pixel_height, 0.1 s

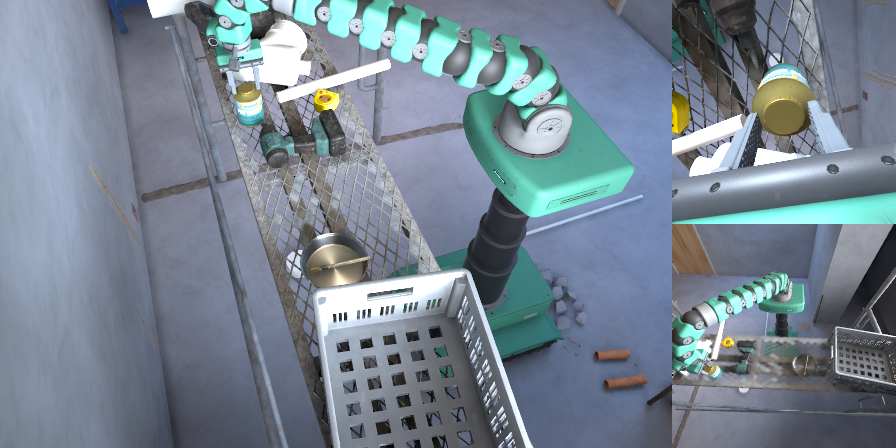R -251 941 1137, 1 100 1, -97 1 -26, 52. Camera 1055, -1 81 59, 100 2 0

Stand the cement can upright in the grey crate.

R245085114499489501460
